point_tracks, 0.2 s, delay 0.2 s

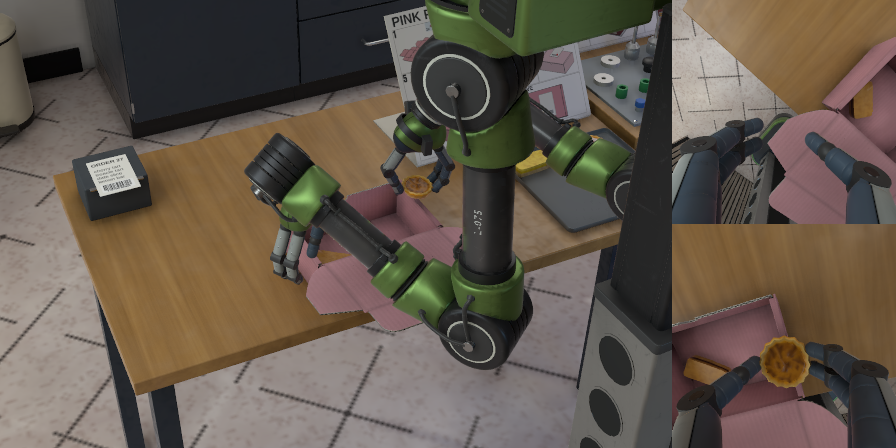R 142 -71 1859, 0 72 69, 97 -18 18, 46, tips 0 -32 145, 12 31 146, -12 32 146. L -53 58 1631, -5 77 64, 49 -54 68, 45, tips 0 32 145, 12 -30 146, -12 -30 146. Base. Camera 2009, -1 -79 -62
0: (419.0, 129.4, 1.777)
1: (397.5, 186.2, 1.853)
2: (433.3, 179.7, 1.866)
3: (0.000, -0.032, 0.145)
4: (0.012, 0.031, 0.146)
5: (-0.012, 0.032, 0.146)
10: (303.2, 199.7, 1.554)
11: (311.5, 248.6, 1.653)
12: (290.0, 272.3, 1.609)
13: (0.000, 0.032, 0.145)
14: (0.012, -0.030, 0.146)
15: (-0.012, -0.030, 0.146)
base: (0.000, 0.000, 0.000)

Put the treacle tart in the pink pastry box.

0: (345.9, 143.8, 1.758)
1: (330.7, 200.1, 1.835)
2: (358.6, 194.2, 1.847)
3: (0.000, -0.028, 0.144)
4: (0.012, 0.027, 0.146)
5: (-0.012, 0.028, 0.146)
10: (302.9, 199.9, 1.554)
11: (311.4, 248.8, 1.653)
12: (289.8, 272.5, 1.609)
